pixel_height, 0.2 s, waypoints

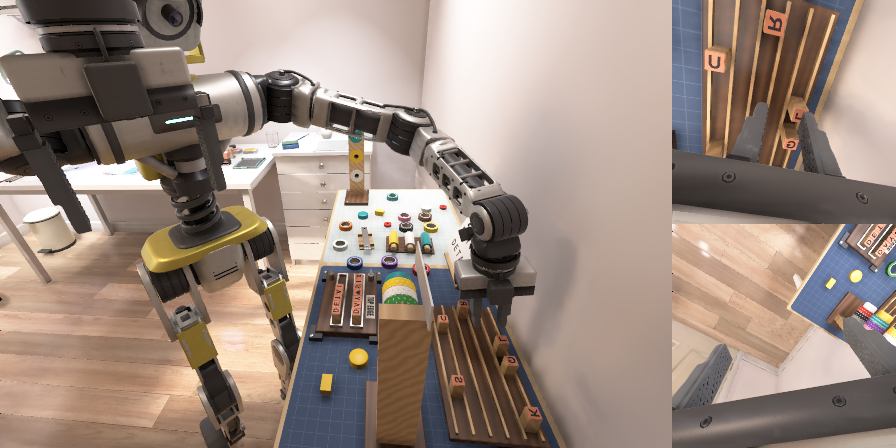R -180 116 267, 0 100 0, 78 0 63, 110. L 251 440 388, 13 99 -1, 99 -13 -11, 32. Base. Camera 526, -3 51 86, 100 5 0

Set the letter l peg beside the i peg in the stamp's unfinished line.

R154194410 L501322086500501497501 B500500500
